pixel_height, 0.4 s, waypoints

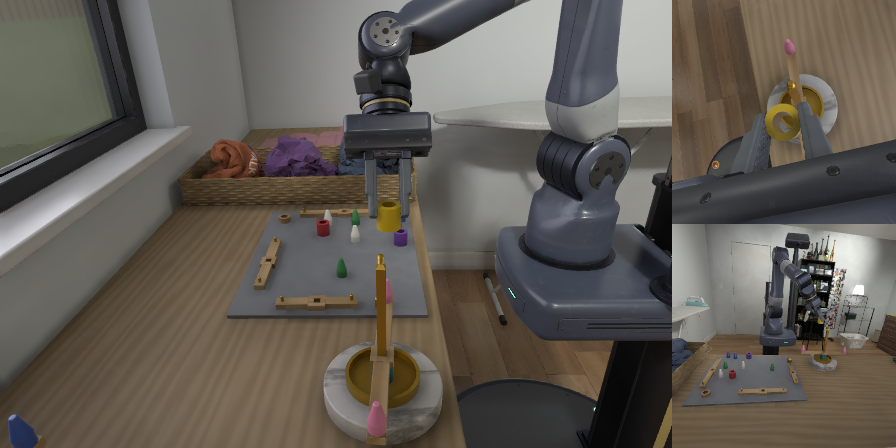R 55 245 538, -3 82 -57, -100 0 5, 29. Camera 524, -2 44 90, 100 5 0

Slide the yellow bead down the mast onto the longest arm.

R392210278500500500491
